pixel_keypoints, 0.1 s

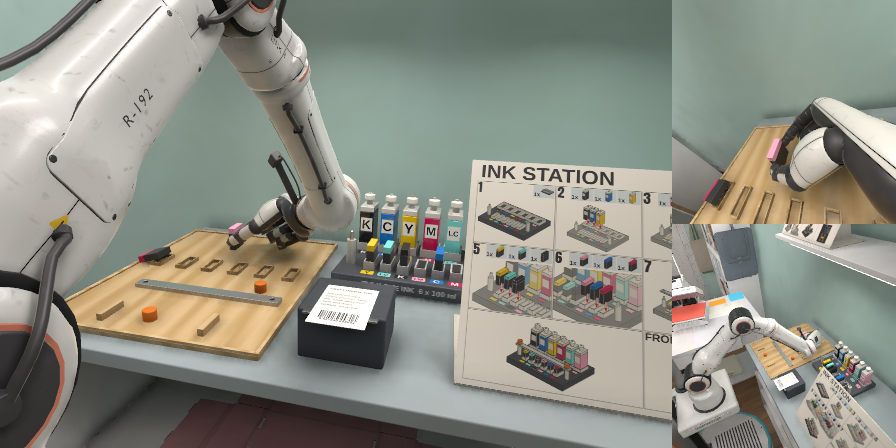R -204 22 946, -84 45 32, 20 -28 94, 23, tips 20 36 176, 21 96 178, 9 64 89, -14 61 79, -31 60 72. Base. Camera 347, 2 -96 -28

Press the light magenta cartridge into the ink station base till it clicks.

R449476499403516507408511492t501512497i502488497m500500500r500500500l501500500 B500500500
